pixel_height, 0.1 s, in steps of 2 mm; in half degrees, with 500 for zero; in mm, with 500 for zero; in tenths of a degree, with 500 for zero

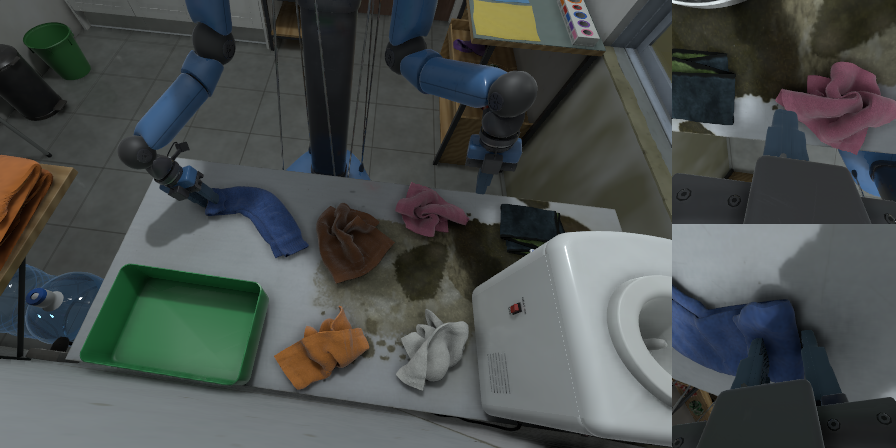R -349 767 468, 41 91 1, -91 41 -3, 33. L 348 587 402, 15 97 -20, -93 20 29, 0. Base. Camera 1540, 2 89 46, 100 -2 0

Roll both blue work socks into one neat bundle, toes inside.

R208199385500500500467 B500500500
